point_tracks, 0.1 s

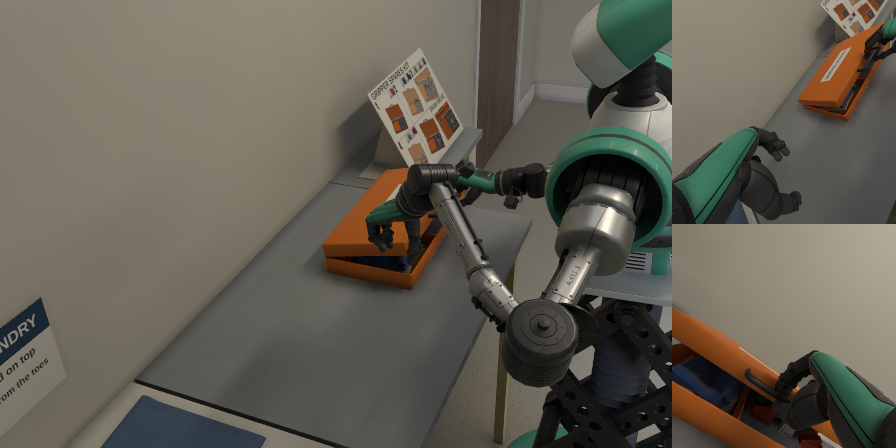R 268 -52 1838, -53 56 64, -74 -67 -2, 12, tips 15 33 125, 23 60 125, 6 60 126, -10 40 66, -21 39 59. L 115 49 1410, 7 85 52, 63 36 -69, 51, tips 15 -14 124, 24 -80 126, 6 -80 125, -10 -41 66, -22 -39 60. Base. Camera 1838, -6 -86 -51
0: (477.9, 171.5, 1.761)
1: (450.7, 205.9, 1.838)
2: (440.9, 197.0, 1.837)
3: (0.015, 0.033, 0.125)
4: (0.023, 0.060, 0.125)
5: (0.006, 0.060, 0.126)
6: (-0.010, 0.040, 0.066)
7: (-0.021, 0.039, 0.059)
10: (395.1, 193.1, 1.348)
11: (410.4, 257.2, 1.386)
12: (384.2, 242.4, 1.435)
13: (0.015, -0.014, 0.124)
14: (0.024, -0.080, 0.126)
15: (0.006, -0.080, 0.125)
16: (-0.010, -0.041, 0.066)
17: (-0.022, -0.039, 0.060)
base: (0.000, 0.000, 0.000)

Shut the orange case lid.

0: (479.7, 177.0, 1.767)
1: (451.8, 210.5, 1.844)
2: (442.8, 202.2, 1.843)
3: (0.016, 0.035, 0.124)
5: (0.006, 0.060, 0.125)
10: (395.0, 193.2, 1.349)
11: (410.4, 257.3, 1.386)
12: (384.0, 242.4, 1.435)
13: (0.015, -0.013, 0.124)
16: (-0.010, -0.041, 0.065)
